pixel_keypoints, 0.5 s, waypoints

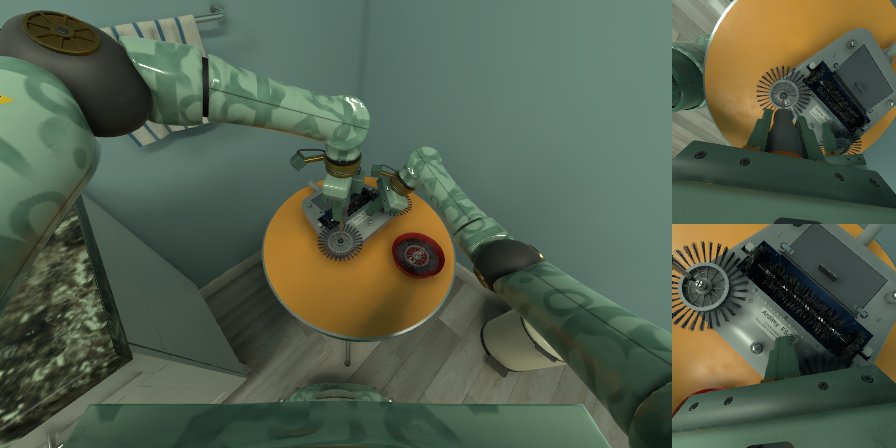R 106 -39 695, -51 50 70, -12 -85 52, 0. L 9 -34 528, -2 61 79, 28 -76 59, 32. Base. Head 0 52. Camera 1334, 0 -62 -79

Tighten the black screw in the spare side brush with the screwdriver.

R559447507534488503531477510 L505421524505476501501484539 B500500500
